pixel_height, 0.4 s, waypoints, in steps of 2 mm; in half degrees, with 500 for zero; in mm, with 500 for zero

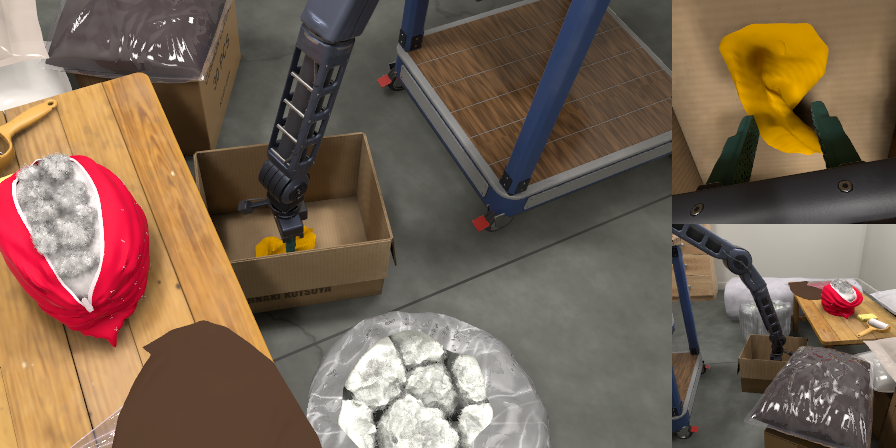R -63 1345 828, 0 100 0, -33 0 95, 47. Camera 1421, 3 84 54, 100 -4 0

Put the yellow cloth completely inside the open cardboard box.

R286234042500500500503
